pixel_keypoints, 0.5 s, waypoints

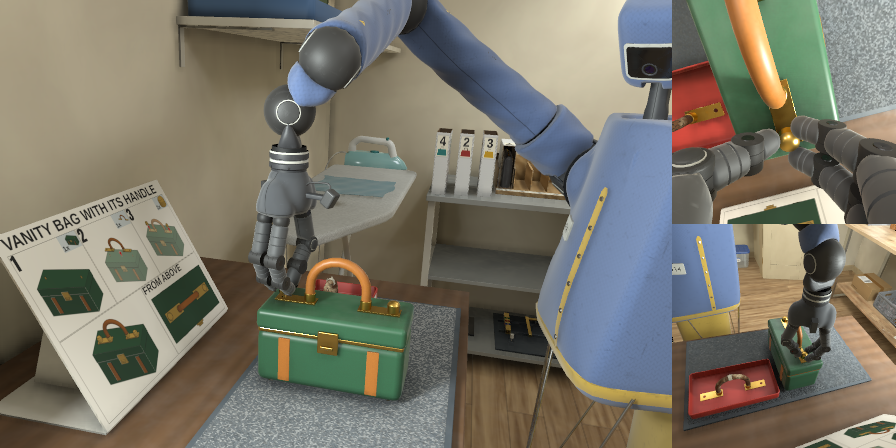R -79 87 889, -4 96 26, -53 20 -82, 8, tips 0 -15 176, 15 15 177, -15 15 177. Camera 496, 5 -96 -27

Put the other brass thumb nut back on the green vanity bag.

R452476503453581499446587506t500506497i500494498m500497499
